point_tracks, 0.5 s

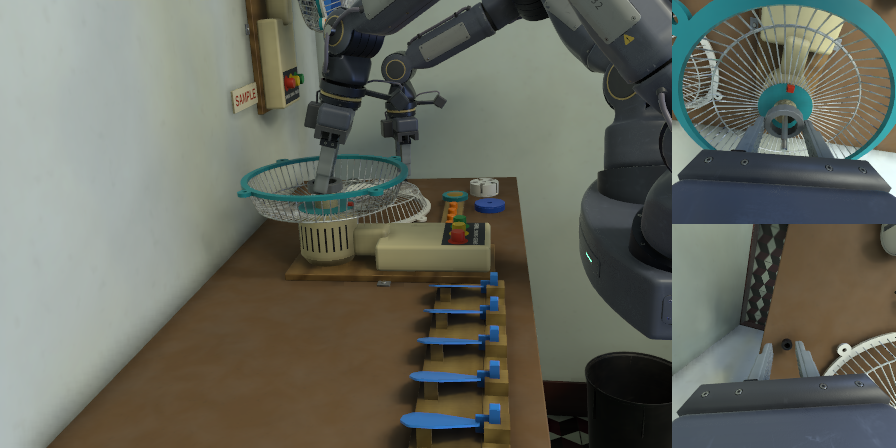R 153 -125 1531, 7 95 31, 15 30 -94, 32. L -19 -70 1056, -20 92 34, -11 32 -94, 54. Base. Camera 407, -8 -95 -31
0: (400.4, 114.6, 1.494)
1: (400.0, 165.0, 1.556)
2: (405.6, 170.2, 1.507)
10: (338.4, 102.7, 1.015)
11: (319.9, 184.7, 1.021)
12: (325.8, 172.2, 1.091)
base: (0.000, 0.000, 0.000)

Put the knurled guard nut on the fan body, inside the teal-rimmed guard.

0: (400.3, 114.4, 1.493)
1: (399.9, 164.9, 1.555)
2: (405.5, 170.0, 1.507)
10: (340.0, 110.2, 1.018)
11: (321.8, 191.4, 1.026)
12: (327.1, 179.5, 1.091)
